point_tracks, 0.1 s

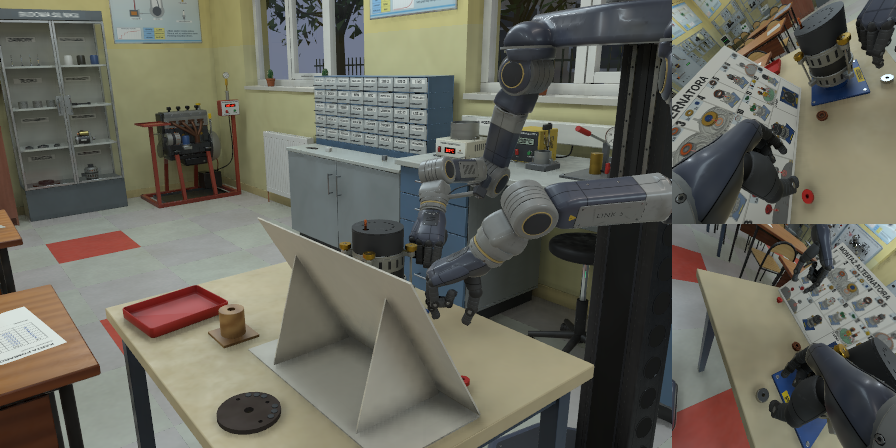R 223 108 1253, 3 96 28, -30 27 -91, 23, tips 15 21 124, 15 73 125, 6 44 74, -10 40 66, -21 39 59. L 196 154 948, 4 94 35, 90 11 -41, 22, tips 15 -21 125, 15 -73 126, 6 -44 74, -10 -40 66, -21 -39 59. Base. Camera 1360, -3 -96 -28
0: (435.0, 219.8, 1.220)
1: (435.1, 267.7, 1.273)
2: (432.4, 274.4, 1.234)
3: (0.015, 0.021, 0.124)
4: (0.015, 0.073, 0.125)
5: (0.006, 0.044, 0.074)
6: (-0.010, 0.040, 0.066)
7: (-0.021, 0.039, 0.059)
10: (452.0, 248.6, 0.907)
11: (462.1, 315.6, 0.939)
12: (437.6, 311.2, 0.957)
13: (0.015, -0.021, 0.125)
14: (0.015, -0.073, 0.126)
15: (0.006, -0.044, 0.074)
16: (-0.010, -0.040, 0.066)
17: (-0.021, -0.039, 0.059)
base: (0.000, 0.000, 0.000)

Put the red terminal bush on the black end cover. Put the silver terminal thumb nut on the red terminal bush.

0: (434.9, 231.2, 1.228)
1: (434.9, 278.4, 1.281)
2: (432.2, 285.3, 1.241)
4: (0.015, 0.074, 0.125)
5: (0.006, 0.044, 0.075)
6: (-0.010, 0.040, 0.067)
10: (463.0, 272.6, 0.897)
11: (473.6, 341.5, 0.923)
12: (448.4, 336.6, 0.941)
